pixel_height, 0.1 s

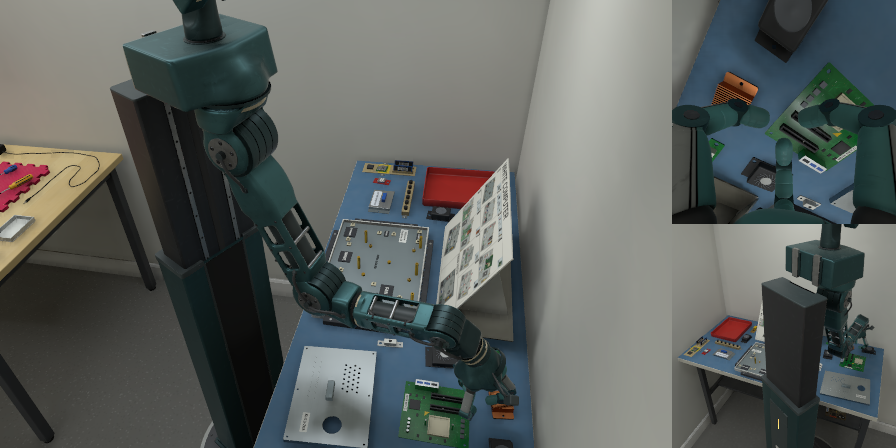R 246 988 641, 5 100 -4, -100 5 8, 32, tips 0 -25 136, 21 12 136, -21 12 136. Base. Camera 1043, -3 62 79, 100 5 0

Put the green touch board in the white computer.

R481387056501491502500t500500500i500500500m500500500 B500500500
